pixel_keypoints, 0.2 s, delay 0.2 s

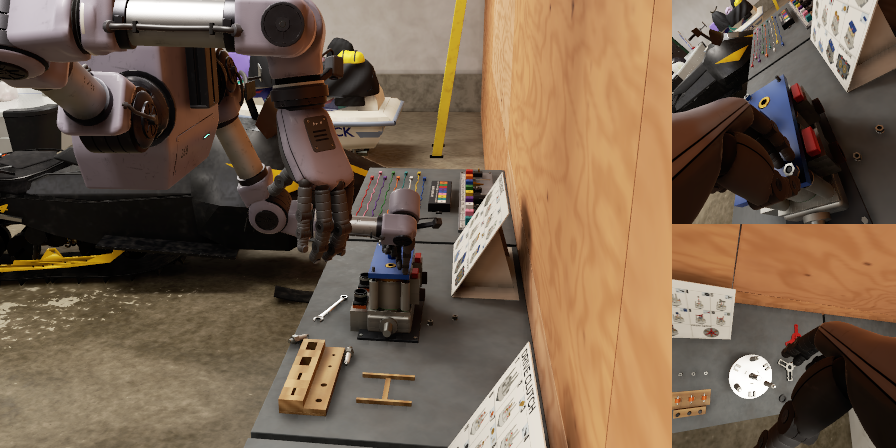R -38 -8 929, -34 75 57, 63 63 -46, 96, tips 15 -12 123, 26 105 124, 5 106 125, -16 106 122, -40 102 103. L 175 110 1962, 3 94 33, 6 33 -94, 16, tips 14 -31 124, 22 -63 125, 5 -63 125, -11 -40 66, -27 -37 59. Base. Camera 1753, -2 -94 -33

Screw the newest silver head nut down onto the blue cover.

R501369500440445500497534500t500500500 L568496499572563504563560495t501500500i500505500m500504500r500500500l500500499 B500500500
